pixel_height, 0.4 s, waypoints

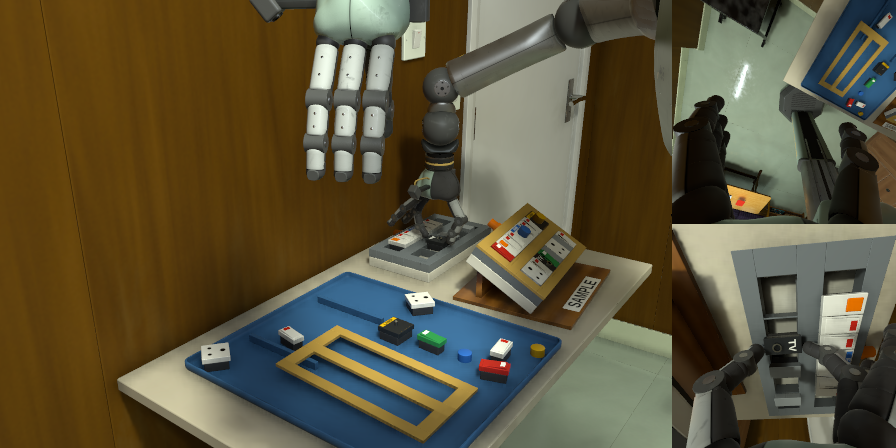R 205 533 1342, 0 100 0, -78 0 62, 44, tips 0 -32 144, 23 103 128, 0 30 146, -23 96 135. L 23 141 585, 0 100 0, 28 0 96, 126, tips 0 76 145, 23 -74 147, 0 -74 147, -23 -74 147. Base. Camera 598, -1 35 94, 100 2 0

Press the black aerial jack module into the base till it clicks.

R437226082500500500504t500498500i500500501m500502500r500505496 L365139457500500500500 B500500500
